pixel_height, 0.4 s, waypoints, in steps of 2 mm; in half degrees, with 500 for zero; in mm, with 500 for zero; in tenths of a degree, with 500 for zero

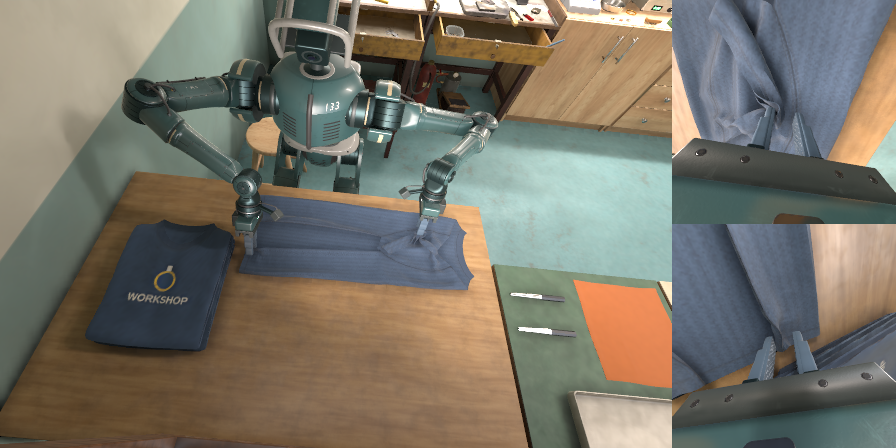R -193 833 439, -4 90 -43, -8 -43 -90, 25. L 324 823 522, -2 97 -26, 19 26 95, 26. Base. Camera 1663, 6 84 54, 100 -7 0

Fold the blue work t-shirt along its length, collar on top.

R250238424500500500500 L421221431501499500500 B500500500
